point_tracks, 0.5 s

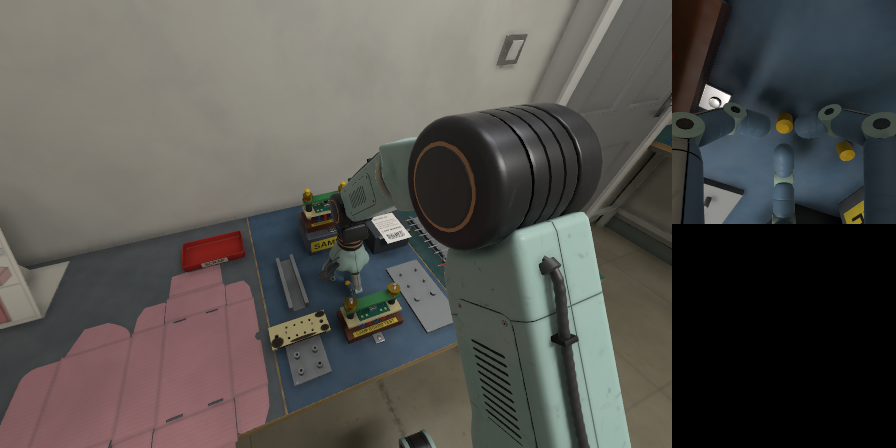R 32 153 720, 0 74 67, -35 -63 70, 23, tips 0 -21 133, 16 9 133, -16 9 132. Base. Camera 611, 0 -75 -66
0: (348.4, 250.1, 0.640)
1: (350.1, 287.1, 0.705)
2: (343.9, 274.6, 0.735)
3: (0.000, -0.021, 0.133)
4: (0.016, 0.009, 0.133)
5: (-0.016, 0.009, 0.132)
base: (0.000, 0.000, 0.000)

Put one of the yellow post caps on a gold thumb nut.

0: (348.1, 252.5, 0.645)
1: (348.9, 287.2, 0.714)
2: (344.5, 278.1, 0.736)
3: (0.000, -0.018, 0.131)
4: (0.012, 0.007, 0.131)
5: (-0.012, 0.007, 0.130)
